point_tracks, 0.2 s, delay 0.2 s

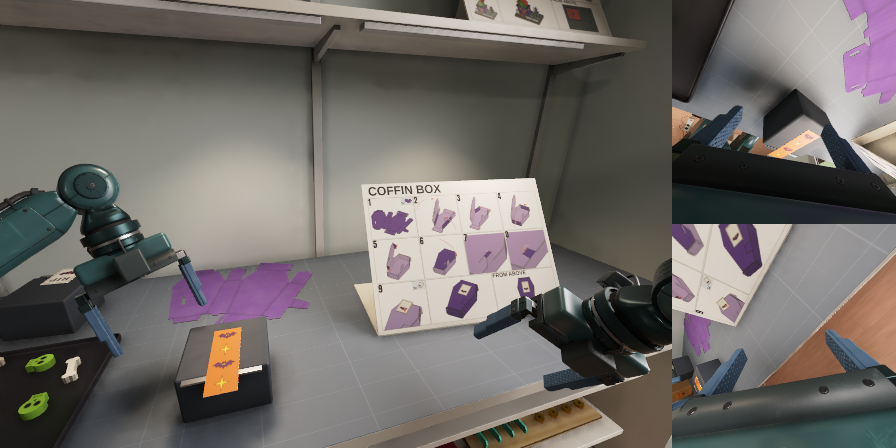R 260 188 417, -38 60 71, 81 59 -6, 110. L -263 145 438, 35 91 20, 68 -40 61, 110. Base. Head 3 19. Camera 1224, 0 -95 -32
0: (603.1, 325.5, 0.332)
1: (478.7, 326.8, 0.421)
2: (555.5, 382.8, 0.413)
10: (119.9, 247.8, 0.413)
11: (201.7, 295.5, 0.477)
12: (110.0, 348.0, 0.398)
base: (0.000, 0.000, 0.000)
head: (0.049, 0.330)

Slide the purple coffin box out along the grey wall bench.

0: (603.0, 325.2, 0.332)
1: (478.7, 326.5, 0.421)
2: (555.3, 382.5, 0.413)
10: (171.6, 231.3, 0.430)
11: (238.6, 290.4, 0.475)
12: (152.1, 316.1, 0.445)
